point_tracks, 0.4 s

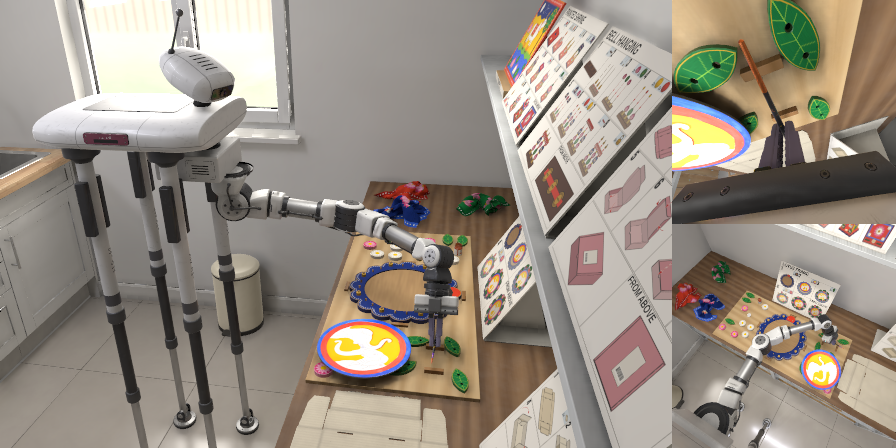R 260 309 1500, -6 99 -13, 96 2 -28, 5. Base. Camera 1005, -2 -90 -43
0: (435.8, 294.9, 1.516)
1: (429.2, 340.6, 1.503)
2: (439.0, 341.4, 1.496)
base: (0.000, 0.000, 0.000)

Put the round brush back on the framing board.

0: (436.5, 306.6, 1.529)
1: (430.1, 352.1, 1.509)
2: (437.8, 352.8, 1.506)
